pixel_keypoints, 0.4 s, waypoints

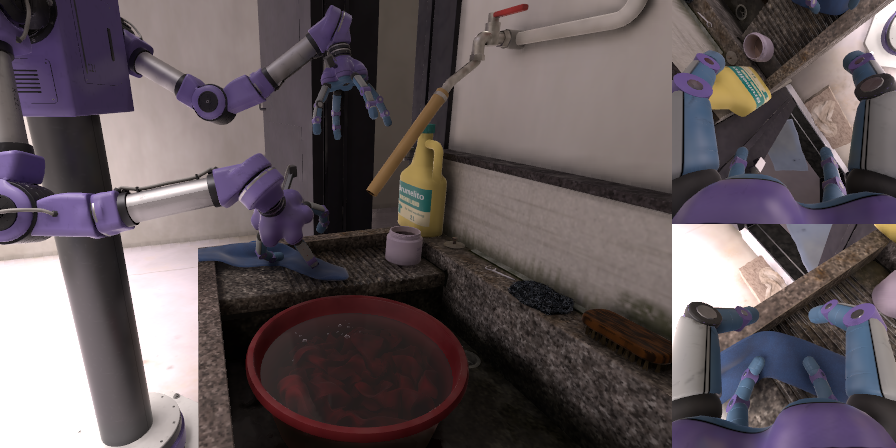R -89 43 936, 22 45 87, 52 70 -49, 99, tips 0 -60 179, 59 0 179, 0 59 179, -58 -1 179. L 48 -273 1063, 19 98 5, -89 20 -40, 195, tips 0 110 179, 110 0 179, 0 -110 179, -110 0 179. Camera 519, 0 -95 -31

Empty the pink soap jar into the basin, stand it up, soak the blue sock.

R445494498452504495473551503t500506500i493500499m500492499r507501499 L508285500
